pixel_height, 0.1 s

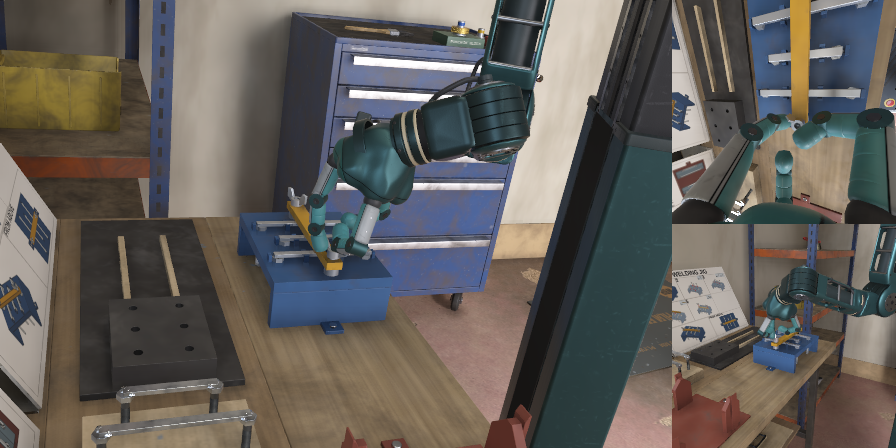R 29 339 724, -40 91 11, 87 42 -25, 10, tips 0 1 152, 17 10 112, -17 10 113. Base. Camera 442, 5 40 92, 99 -13 0

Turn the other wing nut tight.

R329236103500500500502t500496501i500500500m500500500 B500500500
